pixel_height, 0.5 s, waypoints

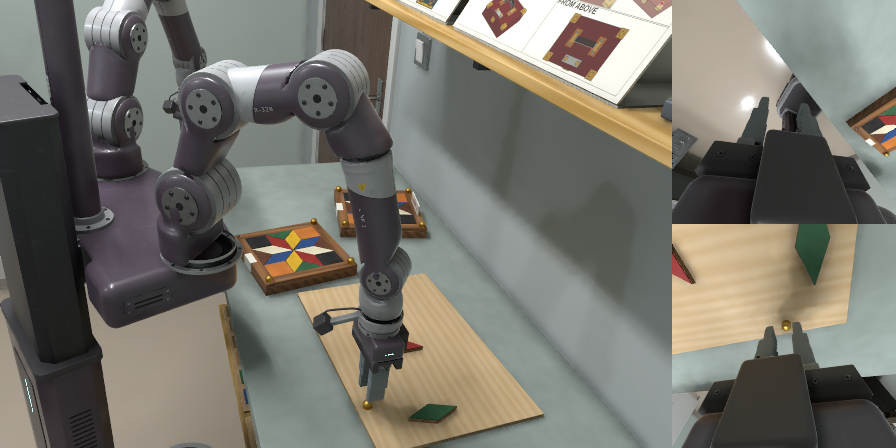R 102 705 749, 0 100 1, 31 1 -95, 25. L -318 597 1451, 1 100 1, 82 0 -57, 42. Base. Camera 756, 3 48 88, 100 -6 0

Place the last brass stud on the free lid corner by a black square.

R369387049500499500500 L195147160 B500500500
